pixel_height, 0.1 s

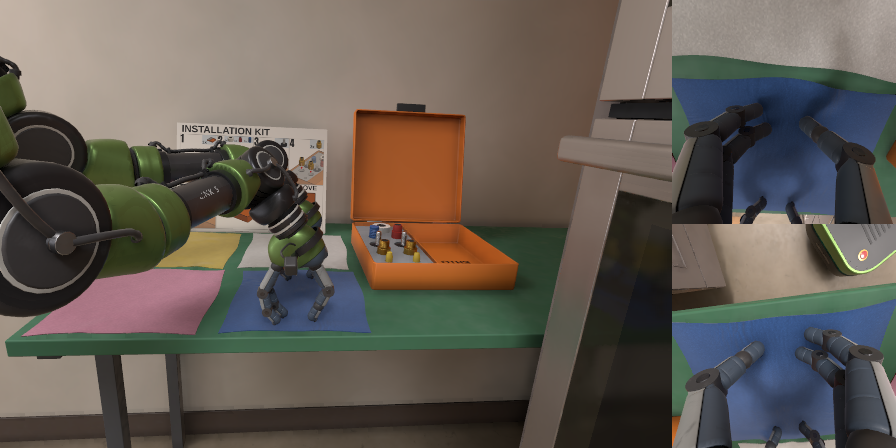R -53 325 588, -1 100 0, -100 -1 -8, 38, tips 0 -31 145, 12 30 147, -12 19 147. L -64 325 763, 0 100 0, 100 0 8, 35, tips 0 26 146, 12 -31 147, -12 -21 147. Base. Camera 343, 1 27 96, 100 -5 0

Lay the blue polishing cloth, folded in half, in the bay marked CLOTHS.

R294313015500500500497t500500500i500498500m500495500 L296271015500500501497t500500499i500502500m500505500 B500500500
